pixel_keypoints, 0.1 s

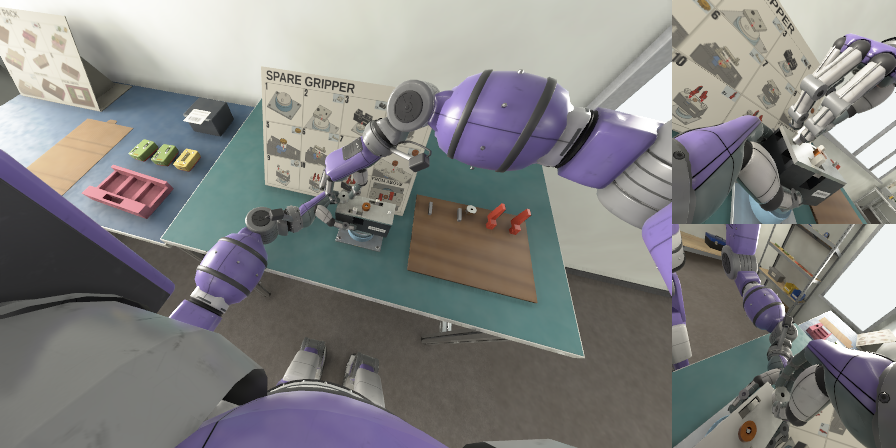R 18 -64 504, 1 48 87, -100 7 -3, 18, tips 15 30 124, 24 63 124, 6 64 124, -10 43 56. L 47 -22 563, 94 34 3, -29 84 -46, 50, tips 15 -14 124, 22 -78 125, 4 -79 125, -12 -79 122. Base. Head 15 61. Camera 1402, 0 -48 -87

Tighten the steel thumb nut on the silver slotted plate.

R509396500512458495503454504t503514496i499495499m500494498r500500500 L473461502515500508520473496t500463490i498522496m499510498r499505499 B500500500
